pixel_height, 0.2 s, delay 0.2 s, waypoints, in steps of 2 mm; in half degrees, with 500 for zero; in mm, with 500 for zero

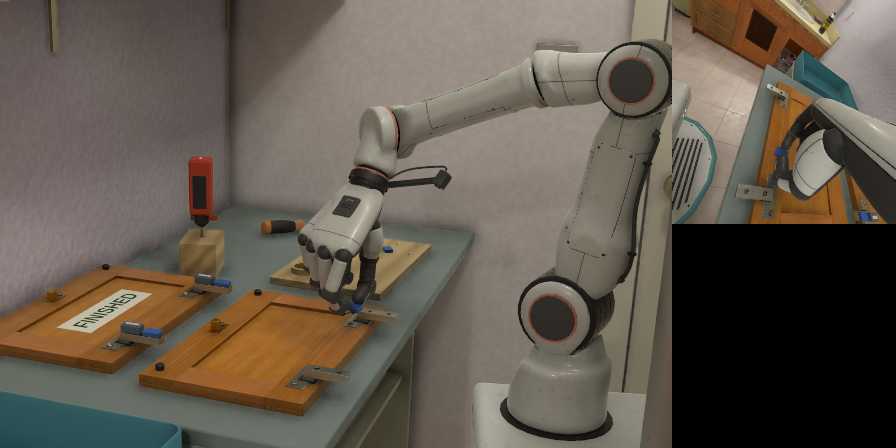R 38 529 1424, 2 100 8, -57 8 -82, 3, tips 24 47 154, 26 81 157, 9 63 91, -14 60 81, -31 59 74. Camera 1391, 1 26 96, 100 -3 0

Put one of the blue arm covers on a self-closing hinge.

R336331431499485499497t501503499i501496498m500500501r500500500l501499501
